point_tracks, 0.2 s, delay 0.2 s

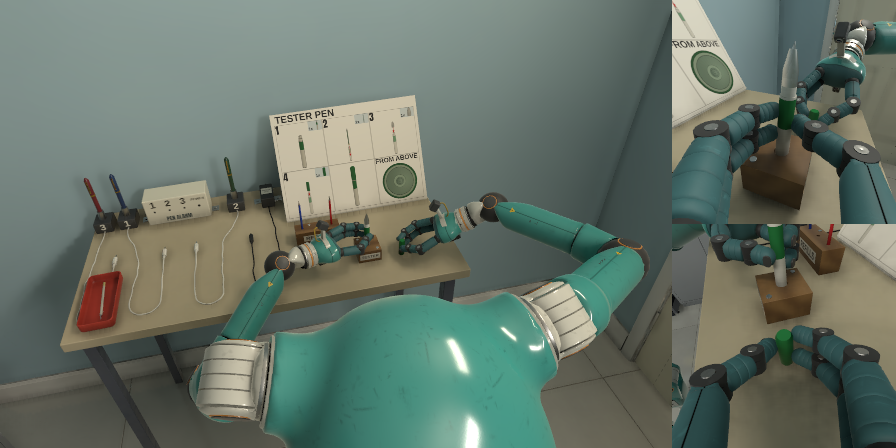R 177 51 1250, -84 39 37, 5 -63 78, 11, tips 0 -14 146, 12 15 147, -12 14 147. L 72 26 1231, 87 -31 39, 50 52 -70, 8, tips 0 14 145, 12 -11 147, -12 -12 146. Base. Camera 863, -6 -78 -62
0: (447.7, 224.8, 1.206)
1: (404.5, 247.0, 1.238)
2: (403.8, 238.9, 1.263)
3: (0.000, -0.014, 0.146)
4: (0.012, 0.015, 0.147)
5: (-0.012, 0.014, 0.147)
10: (321.7, 249.0, 1.184)
11: (366.6, 236.4, 1.221)
12: (360.6, 230.4, 1.241)
13: (0.000, 0.014, 0.145)
14: (0.012, -0.011, 0.147)
15: (-0.012, -0.012, 0.146)
base: (0.000, 0.000, 0.000)

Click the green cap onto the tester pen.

0: (447.7, 224.8, 1.206)
1: (404.3, 245.6, 1.243)
2: (403.9, 240.4, 1.258)
3: (0.000, -0.007, 0.143)
4: (0.012, 0.011, 0.145)
5: (-0.012, 0.011, 0.145)
10: (321.7, 249.0, 1.184)
11: (365.7, 235.6, 1.224)
12: (361.4, 231.3, 1.238)
13: (0.000, 0.001, 0.140)
14: (0.012, 0.002, 0.141)
15: (-0.012, -0.002, 0.142)
